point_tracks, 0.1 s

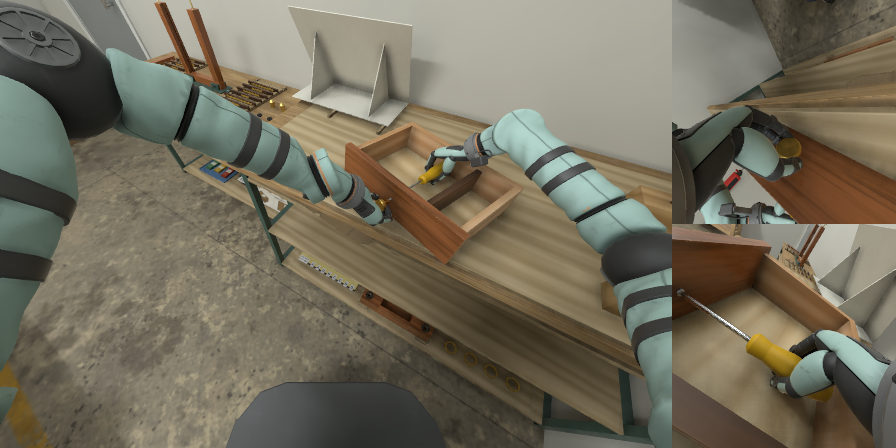R 254 -119 621, -18 69 70, -56 -66 50, 0, tips 11 32 104, 17 45 104, 4 41 103. L 102 -46 536, 49 -31 82, -55 -84 1, 20, tips 13 -23 104, 20 -58 105, 5 -54 105. Base. Head 0 42. Camera 464, 0 -60 -80
0: (454.6, 135.7, 0.537)
1: (433.2, 180.7, 0.616)
2: (427.5, 176.5, 0.626)
3: (0.011, 0.032, 0.104)
4: (0.017, 0.045, 0.104)
5: (0.004, 0.041, 0.103)
10: (358.1, 218.2, 0.438)
11: (374.5, 195.6, 0.536)
12: (384.1, 210.2, 0.536)
13: (0.013, -0.023, 0.104)
14: (0.020, -0.058, 0.105)
15: (0.005, -0.054, 0.105)
base: (0.000, 0.000, 0.000)
head: (-0.001, 0.732)

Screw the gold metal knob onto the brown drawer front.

0: (454.3, 135.7, 0.537)
1: (433.0, 180.7, 0.616)
2: (427.2, 176.5, 0.626)
3: (0.015, 0.047, 0.099)
4: (0.017, 0.033, 0.100)
10: (358.9, 217.4, 0.436)
11: (376.1, 198.4, 0.536)
12: (382.0, 207.5, 0.536)
13: (0.016, -0.043, 0.097)
14: (0.018, -0.042, 0.100)
15: (0.005, -0.049, 0.103)
